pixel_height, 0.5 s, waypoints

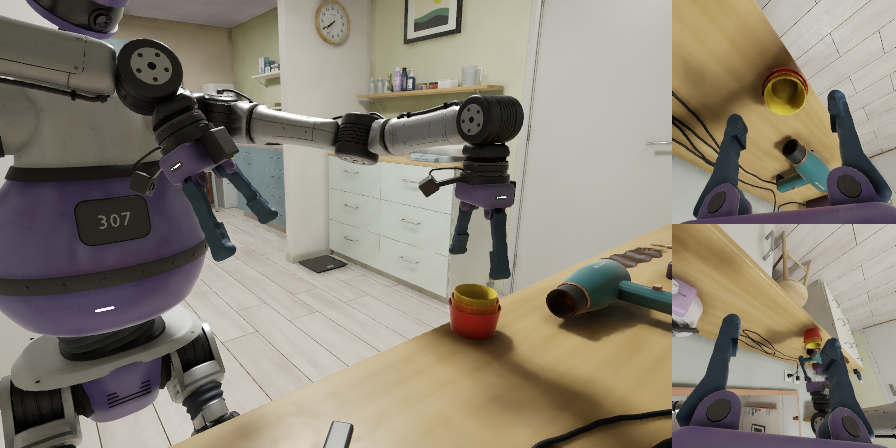R -114 133 494, 50 87 -2, 29 -14 95, 100. L 219 209 598, 0 100 0, -24 0 97, 100. Camera 333, 0 25 97, 100 1 0

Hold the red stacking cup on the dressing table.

R310333074484450453500 L476269105
